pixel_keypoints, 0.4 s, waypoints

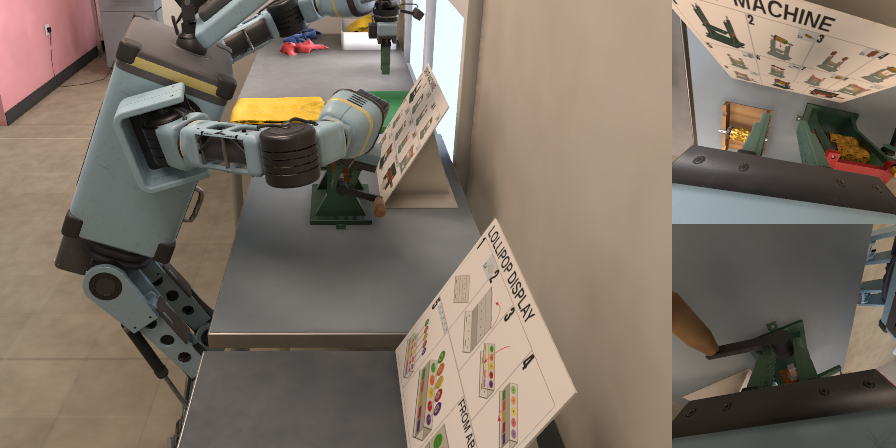R 15 -88 1583, -24 69 68, -97 -24 -10, 25. L 129 -411 1845, 1 89 45, -1 45 -89, 38. Base. Camera 762, 0 -89 -45

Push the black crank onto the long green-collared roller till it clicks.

R518379504512443504496438504 L549196500 B500500500
